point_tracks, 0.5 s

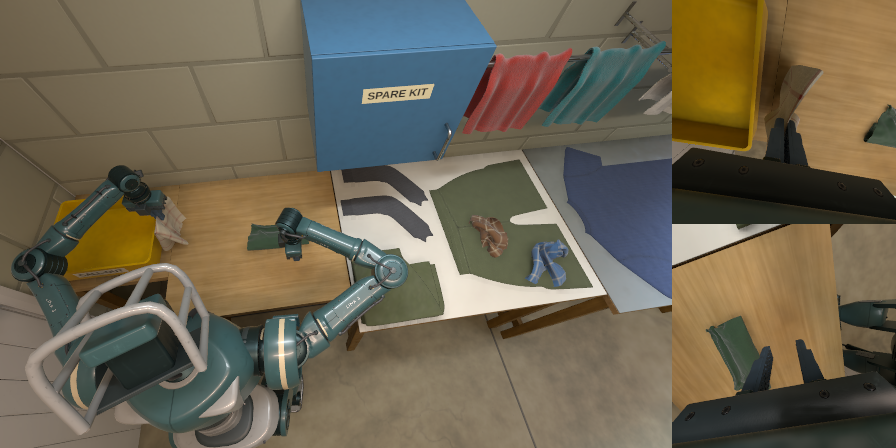R -133 94 1006, -3 49 87, 10 87 -48, 33. L -611 -26 1044, -3 50 87, 99 -7 7, 3. Base. Camera 1080, 2 -49 -87
0: (291.7, 235.0, 0.901)
1: (295.0, 244.0, 1.019)
2: (295.5, 258.6, 0.993)
10: (140.1, 195.5, 0.940)
11: (162.0, 215.3, 1.045)
12: (155.1, 215.7, 1.044)
base: (0.000, 0.000, 0.000)

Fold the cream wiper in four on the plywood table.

0: (291.6, 234.9, 0.901)
1: (294.9, 243.9, 1.019)
2: (295.4, 258.6, 0.993)
10: (138.0, 192.7, 0.948)
11: (159.5, 212.5, 1.053)
12: (153.6, 212.9, 1.052)
